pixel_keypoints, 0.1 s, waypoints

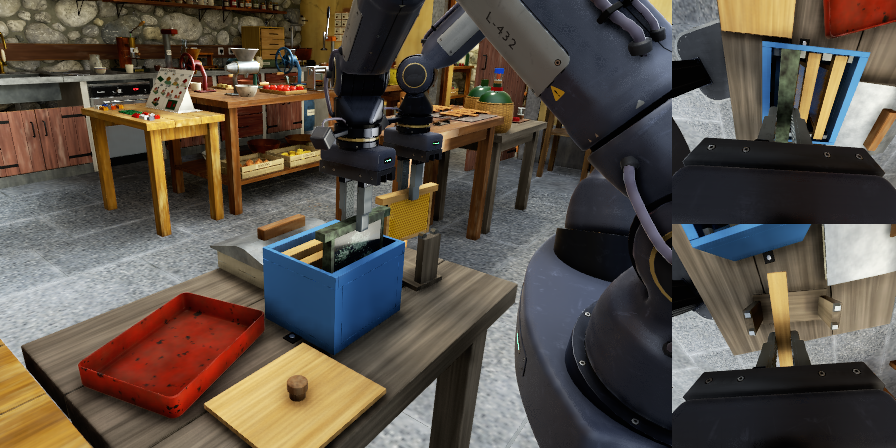R 143 -63 948, -2 93 36, -65 -29 70, 19. L 30 -5 755, -2 93 36, -76 -25 60, 19. Base. Camera 452, 2 -93 -36

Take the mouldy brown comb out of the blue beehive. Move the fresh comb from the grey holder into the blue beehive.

R576335488575430495567426481 L521358488513470482523475497 B500500500
